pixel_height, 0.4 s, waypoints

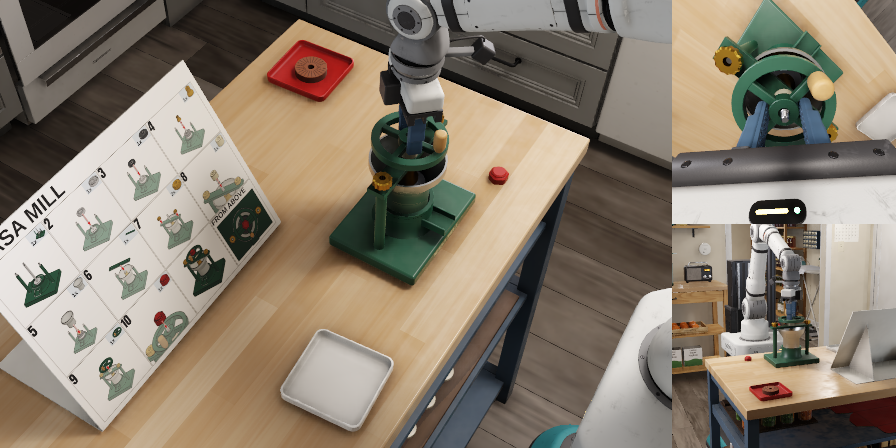R 100 922 930, -1 100 0, 21 0 -98, 34. Base. Camera 1116, 0 77 64, 100 0 0

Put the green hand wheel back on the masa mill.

R409134193500500500512
